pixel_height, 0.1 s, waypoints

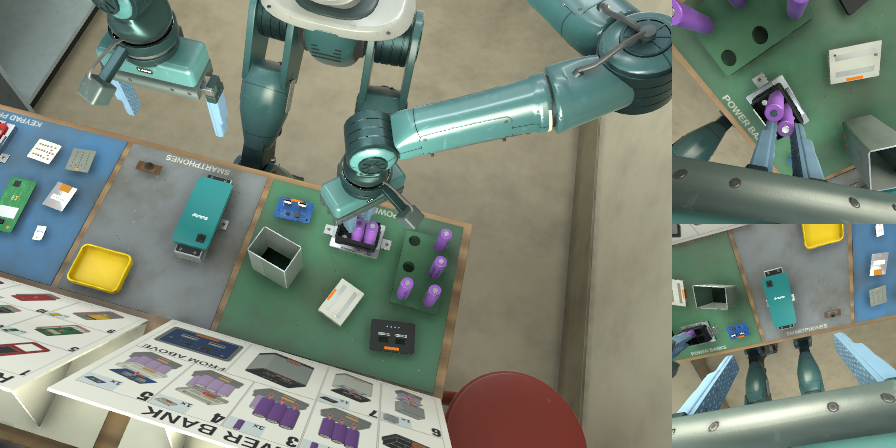R -186 563 431, 0 100 0, -97 0 26, 110. L 59 740 372, -1 100 0, -87 0 -50, 17. Base. Camera 815, 3 90 44, 100 -4 0

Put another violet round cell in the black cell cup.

R175113252 L356219074500500500510 B500500500
